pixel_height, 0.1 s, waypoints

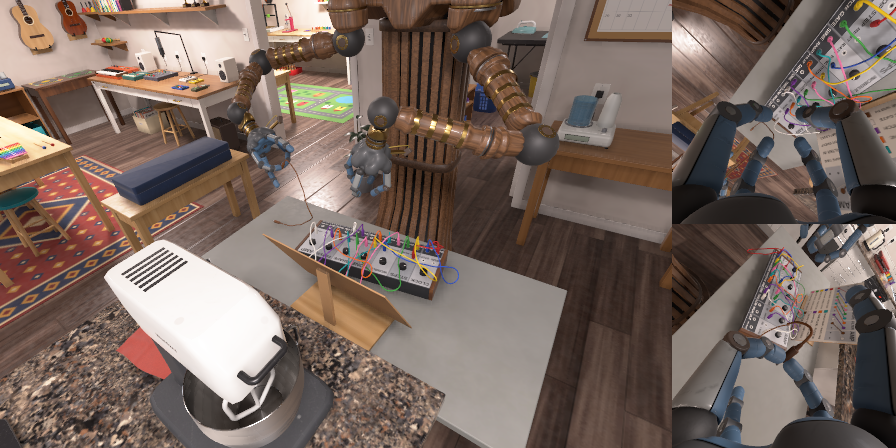R -250 582 1169, 58 59 -56, -69 0 -72, 3, tips 0 -11 163, 115 0 177, 0 12 163, -115 0 177. L 42 584 992, -19 94 29, 79 32 -53, 52, tips 0 36 178, 35 0 179, 0 -36 179, -36 0 179. Base. Camera 879, -5 59 80, 100 9 0

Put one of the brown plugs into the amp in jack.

R291178257500503500497t500523477i501500500m500465461r500500500 L341175324516477502499t500500500i500500500m500499500r499499500 B500500500
